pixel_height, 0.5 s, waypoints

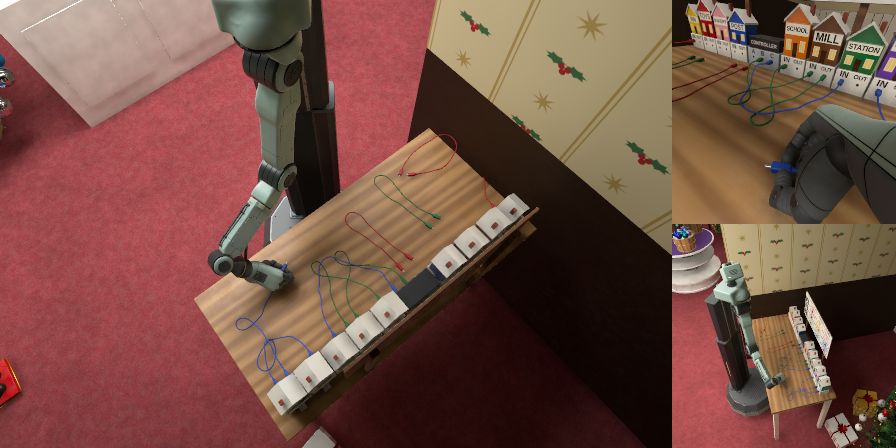R -246 1486 437, 29 87 39, 80 0 -60, 1, tips 22 40 128, 24 69 130, 8 52 89, -13 49 79. Base. Camera 1485, -4 92 38, 100 4 0

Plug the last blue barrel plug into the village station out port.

R283268006500500500499t502518491i503484491m500499493r500500493
